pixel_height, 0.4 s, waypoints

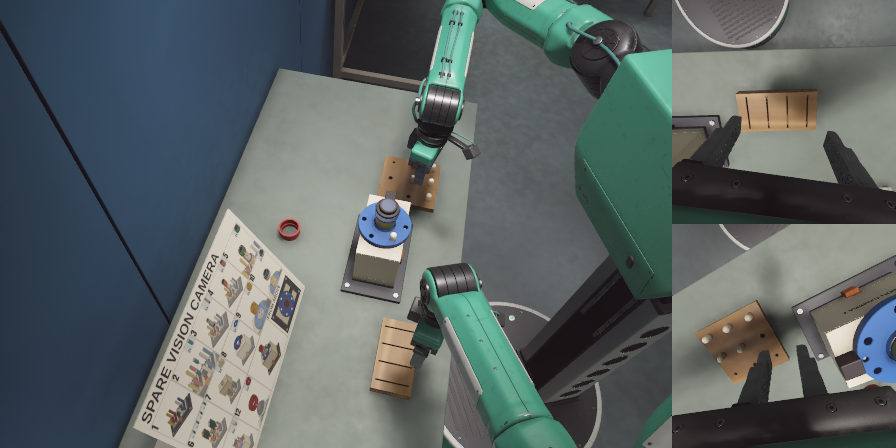R 227 933 760, 0 100 0, -49 0 -87, 28. L 199 938 371, -1 100 0, -42 0 -91, 90. Base. Camera 1115, 3 83 55, 100 -3 0

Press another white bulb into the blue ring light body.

R431185075500468500500 L424337177 B500500500
